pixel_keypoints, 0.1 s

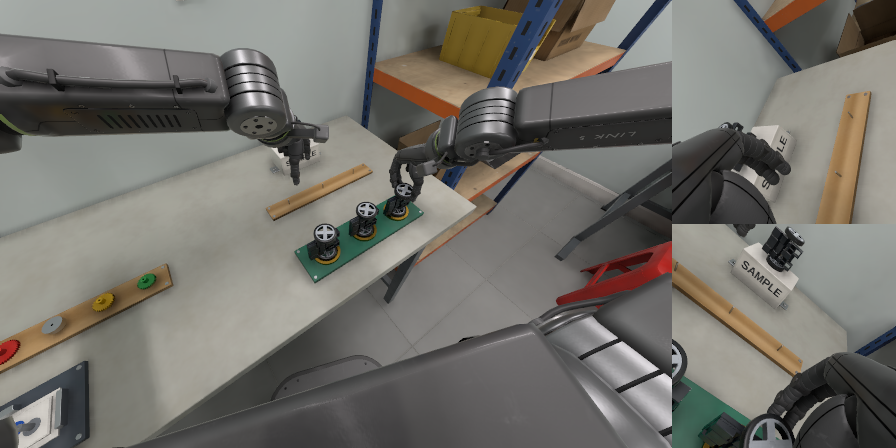R 143 -81 483, 1 63 78, -46 -69 56, 37, tips 13 4 105, 20 54 106, 5 54 106, -8 34 50, -18 33 45. L -73 -118 457, 0 60 80, -11 80 -59, 64, tips 13 -1 105, 20 -77 106, 6 -78 106, -8 -34 55, -18 -33 50. Base. Camera 1224, 0 -60 -80

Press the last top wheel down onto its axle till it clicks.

R576360517569449512558432499t500513500i499494498m500493498r500500499l500500498 L454323500459436496467393504t500500500i500500500m500500500r500500500l500500500 B500500500
